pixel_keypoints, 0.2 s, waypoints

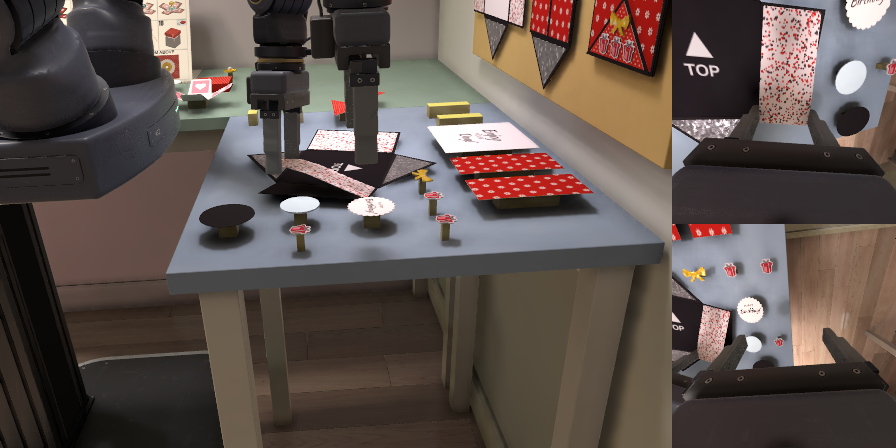R 25 -93 595, 4 90 43, 6 43 -90, 110. L -73 -88 813, 0 96 27, -24 26 -94, 67. Camera 313, -4 -90 -43

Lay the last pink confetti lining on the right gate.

R520176501518337501529391501 L442290507433429513452414501
